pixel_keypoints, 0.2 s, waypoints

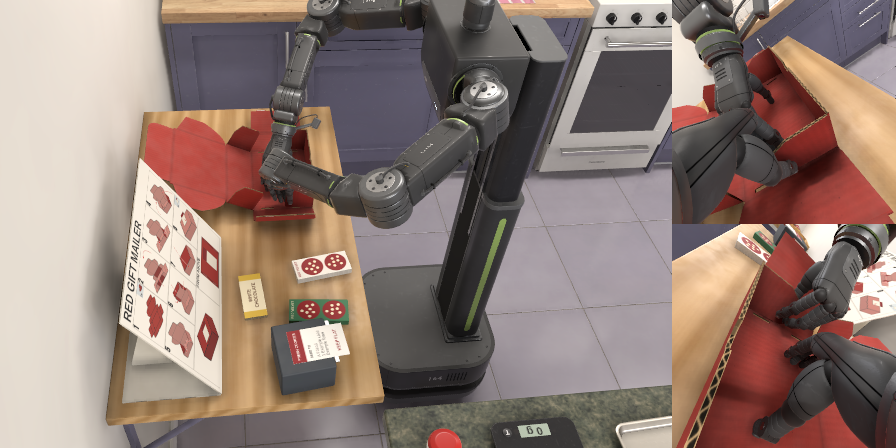R -143 -121 1748, -7 71 71, -24 67 -70, 81, tips 13 -6 103, 18 89 104, 4 87 105, -10 90 102, -23 88 86. L -116 -64 1668, 10 72 68, 18 66 -73, 0, tips 12 -31 104, 18 -42 105, 2 -43 106, -10 -39 101, -23 -40 92. Base. Camera 1200, 5 -69 -72

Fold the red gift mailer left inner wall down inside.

R445382505451417505440453506t498501500i500499500m501509500r500499499l499501500 L445408501453467501452460501t500485494i499506497m501507496l500500500 B500500500
